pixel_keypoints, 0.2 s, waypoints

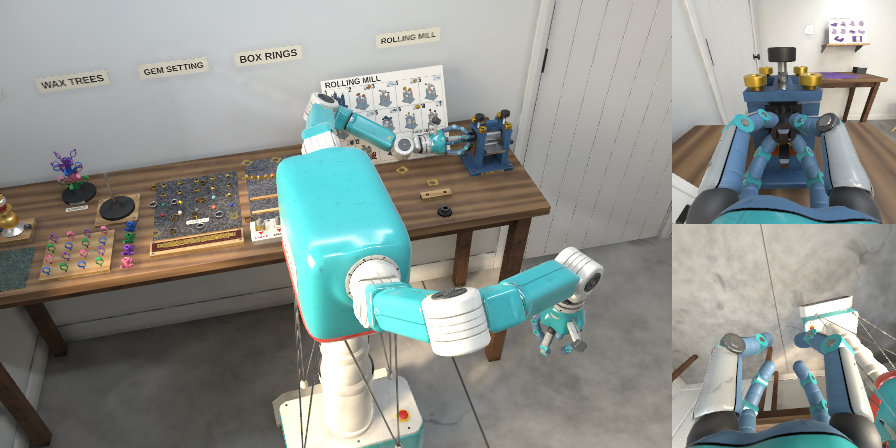R 447 243 1239, 5 74 67, -73 -44 53, 35, tips 0 -25 123, 24 0 123, 0 24 123, -24 0 123. L 426 -281 1977, 98 -16 10, 9 -4 -100, 22, tips 0 17 123, 18 0 123, 0 -19 123, -18 0 123. Base. Camera 1252, -5 -74 -67

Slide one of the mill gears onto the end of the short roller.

R727618500726684501704665499i499500500m500500500r501500500 L593379500631369498626373503t500505500i505500500m500495500r495500500 B500500500
